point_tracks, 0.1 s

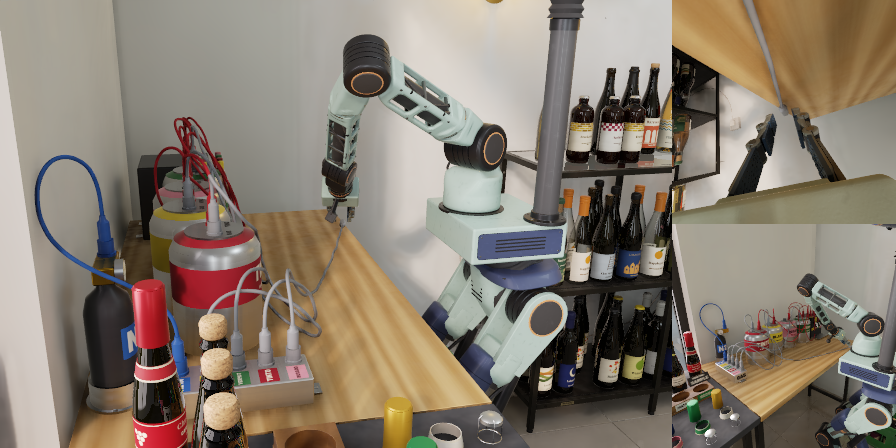R 15 -25 1788, 3 38 92, -100 -2 3, 30. Base. Camera 551, 0 -96 -29
0: (339.7, 196.0, 1.677)
1: (349.5, 214.2, 1.787)
2: (331.5, 213.9, 1.789)
base: (0.000, 0.000, 0.000)

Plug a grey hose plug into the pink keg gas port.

0: (339.8, 195.7, 1.701)
1: (349.8, 213.7, 1.811)
2: (332.0, 213.3, 1.813)
